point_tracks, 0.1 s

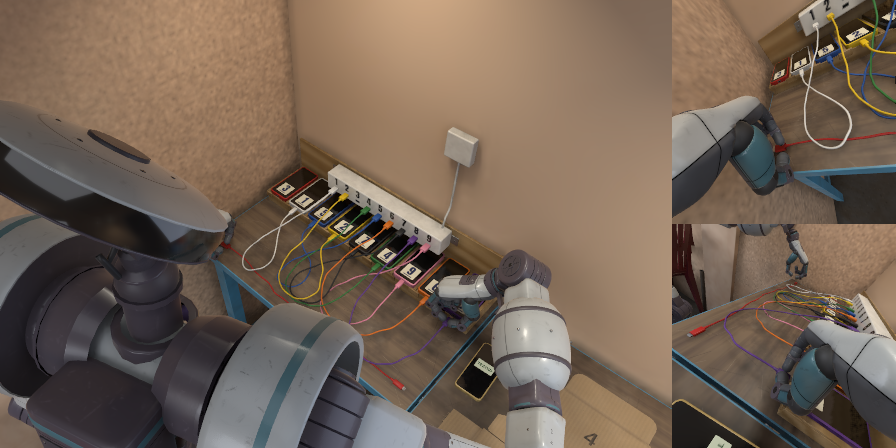R 269 234 1345, -8 75 66, -84 -41 36, 0, tips 31 45 133, 27 70 135, 9 56 79. L -310 65 1525, 3 65 76, -37 71 -60, 5, tips 24 -40 133, 27 -77 135, 9 -54 93. Base. Camera 1177, -1 -69 -72
0: (458.0, 286.4, 1.266)
1: (450.4, 321.9, 1.341)
2: (442.8, 318.0, 1.349)
3: (0.031, 0.045, 0.133)
4: (0.027, 0.070, 0.135)
5: (0.009, 0.056, 0.079)
10: (213.2, 217.9, 1.434)
11: (219.4, 250.1, 1.517)
12: (224.0, 243.2, 1.532)
13: (0.024, -0.040, 0.133)
14: (0.027, -0.077, 0.135)
15: (0.009, -0.054, 0.093)
base: (0.000, 0.000, 0.000)

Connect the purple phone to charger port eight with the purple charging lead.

0: (458.6, 285.3, 1.268)
1: (451.0, 320.9, 1.343)
2: (443.5, 317.0, 1.351)
3: (0.028, 0.066, 0.119)
4: (0.032, 0.050, 0.121)
10: (213.2, 217.8, 1.434)
11: (219.4, 250.1, 1.517)
12: (224.0, 243.2, 1.533)
